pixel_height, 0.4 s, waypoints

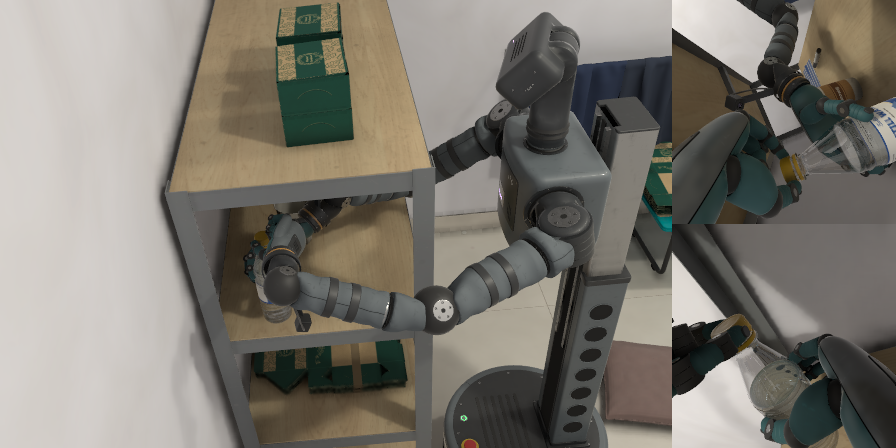R -210 916 946, -19 44 -88, -98 0 21, 53, tips 16 13 124, 21 79 125, 4 82 125, -12 81 122, -28 78 109. L -205 817 945, -68 31 66, -69 3 -73, 14, tips 15 -27 124, 15 -67 125, 7 -44 63, -10 -42 56, -22 -42 51. Camera 1030, -5 64 77, 100 8 0

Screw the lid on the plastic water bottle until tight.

R269275114500500500485t501525495i500487499m500491498r500496500l500500500 L263237213500500500486t502478493i503521493m500500500r500501500l501501501
